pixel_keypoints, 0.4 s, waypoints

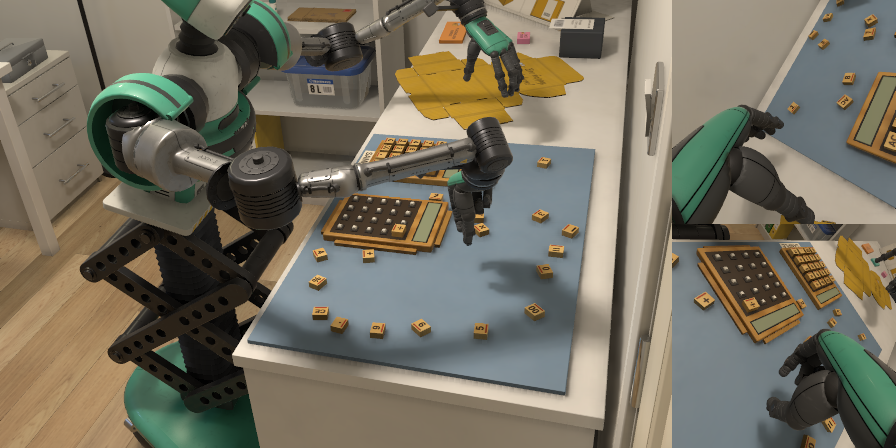R 215 11 1309, 10 88 47, -12 -46 88, 16, tips 15 25 124, 15 69 126, 6 43 74, -10 40 66, -22 39 59. L 328 -305 1698, 7 83 55, -60 -40 69, 96, tips 15 12 123, 21 -106 124, 4 -106 125, -12 -107 122, -28 -104 102. Base. Camera 844, -9 -83 -55

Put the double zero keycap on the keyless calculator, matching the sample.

R676460445669564456677550448t500500500i500500500m500500500r500500499l500500500 L650210500
